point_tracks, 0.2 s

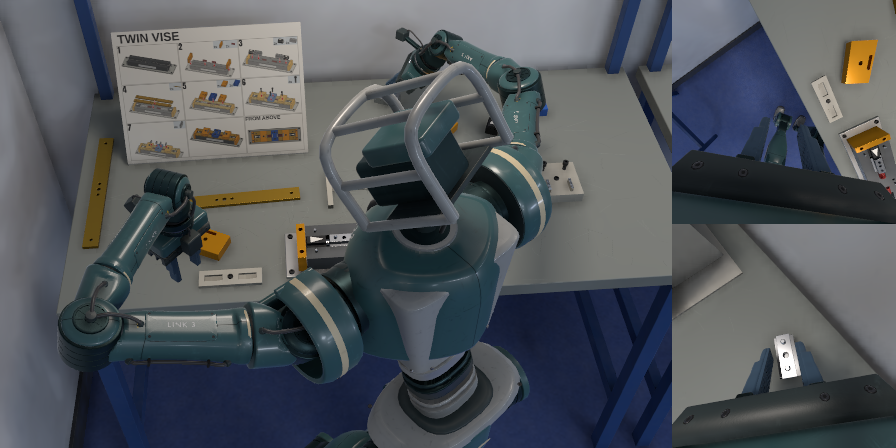R 130 -332 2104, -59 36 72, 33 -71 62, 32. L -277 78 1573, 1 65 76, 63 -60 50, 39. Base. Camera 1409, -1 -66 -75
0: (420.3, 63.9, 2.017)
1: (384.9, 94.5, 2.088)
2: (391.2, 81.6, 2.120)
10: (174.6, 223.1, 1.481)
11: (195.6, 255.6, 1.588)
12: (172.7, 275.6, 1.558)
base: (0.000, 0.000, 0.000)

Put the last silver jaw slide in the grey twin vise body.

0: (420.2, 66.1, 2.022)
1: (384.8, 96.6, 2.093)
2: (391.1, 83.6, 2.125)
